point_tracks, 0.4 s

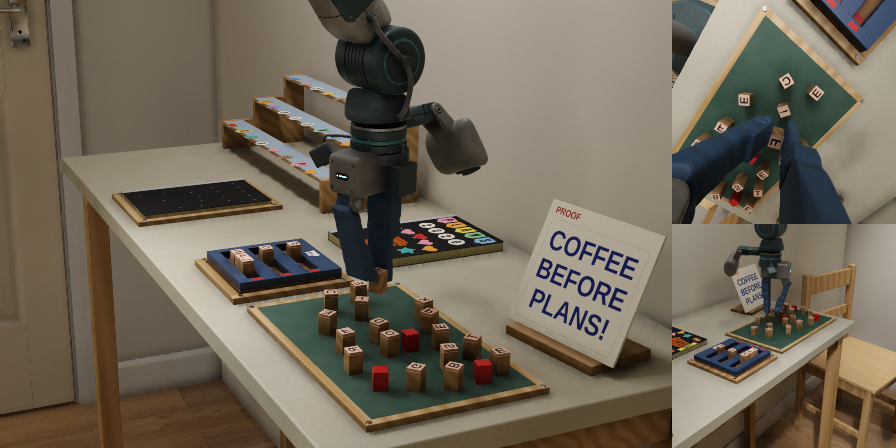R 47 54 1296, 0 95 30, 69 -22 69, 15. Camera 502, 0 -95 -30
0: (377.2, 169.4, 1.260)
1: (365.7, 272.9, 1.284)
2: (385.5, 265.6, 1.308)

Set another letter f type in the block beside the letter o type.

0: (344.4, 154.1, 1.299)
1: (343.5, 255.8, 1.320)
2: (344.5, 247.5, 1.349)
